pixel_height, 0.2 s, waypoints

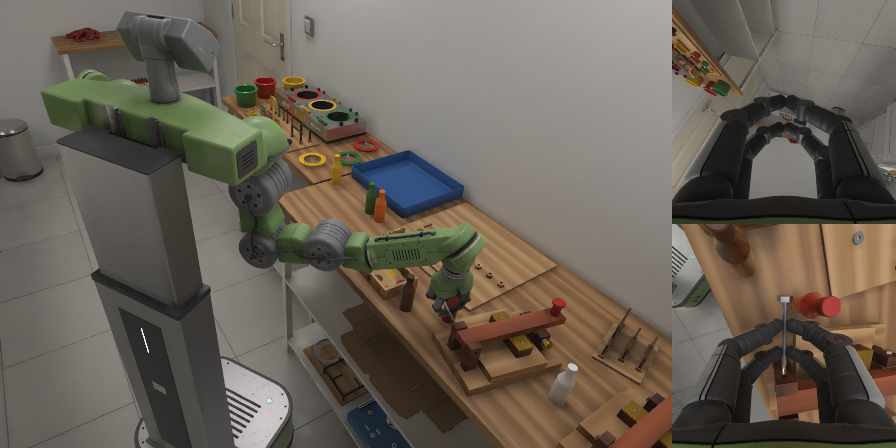R 308 854 836, 8 96 25, 94 -16 29, 1, tips 18 -7 146, 18 10 146, -18 8 147, -18 -9 146. L -683 698 1518, -3 71 71, -85 35 -39, 0, tips 18 8 145, 18 -5 146, -18 -6 146, -18 7 146. Base. Camera 961, 2 59 80, 100 -4 0

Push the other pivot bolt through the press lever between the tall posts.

R446305105500498500499t500508496i500489495m500488495r500511495 L127117263500500500500t500497499i500504498m500504498r500496499 B500500500
